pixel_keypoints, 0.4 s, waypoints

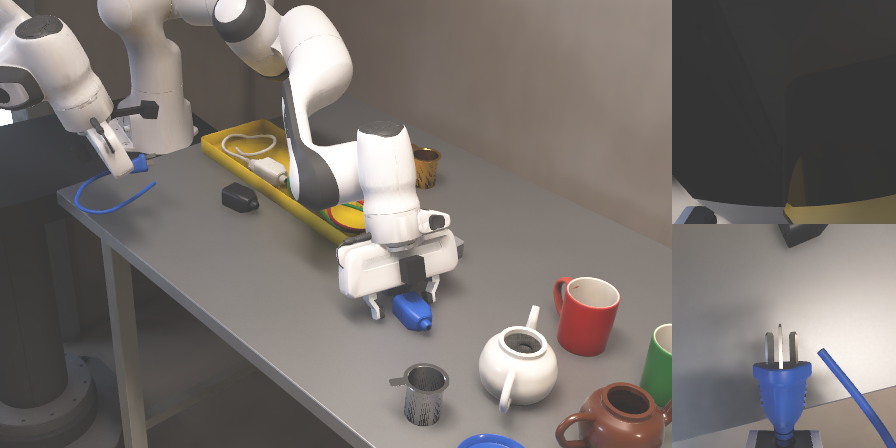R -376 -100 1532, 28 71 64, 48 48 -74, 10. L 107 125 1405, 14 97 22, 88 -22 42, 80. Camera 861, 4 -85 -53

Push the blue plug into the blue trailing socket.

R251330500281409498284416502 L557507500577611492554621508
